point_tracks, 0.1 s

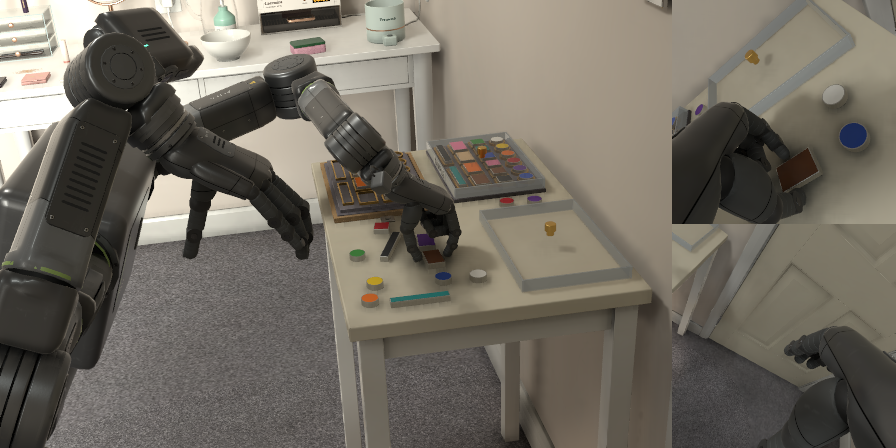R -95 20 939, 8 89 44, 100 -8 -1, 96, tips 15 -12 123, 21 106 124, 4 106 125, -13 107 122, -28 104 102. L 153 43 1412, 10 89 44, -98 15 -9, 19, tips 15 -23 125, 15 -71 125, 6 -43 74, -10 -40 66, -21 -39 59. Base. Camera 684, -8 -90 -44
0: (229.8, 135.7, 0.887)
1: (190.2, 246.9, 0.940)
2: (299.6, 237.9, 0.939)
3: (0.015, -0.012, 0.123)
4: (0.021, 0.106, 0.124)
5: (0.004, 0.106, 0.125)
6: (-0.013, 0.107, 0.122)
7: (-0.028, 0.104, 0.102)
10: (427.2, 181.2, 1.360)
11: (419.4, 252.2, 1.411)
12: (443.5, 248.3, 1.414)
13: (0.015, -0.023, 0.125)
14: (0.015, -0.071, 0.125)
15: (0.006, -0.043, 0.074)
16: (-0.010, -0.040, 0.066)
17: (-0.021, -0.039, 0.059)
base: (0.000, 0.000, 0.000)

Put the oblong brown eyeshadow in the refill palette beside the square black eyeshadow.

0: (230.0, 135.7, 0.887)
1: (190.4, 247.0, 0.940)
2: (299.8, 237.8, 0.939)
10: (427.2, 181.7, 1.360)
11: (420.9, 252.4, 1.411)
12: (441.8, 249.0, 1.414)
13: (0.015, -0.028, 0.125)
14: (0.014, -0.068, 0.125)
16: (-0.010, -0.041, 0.066)
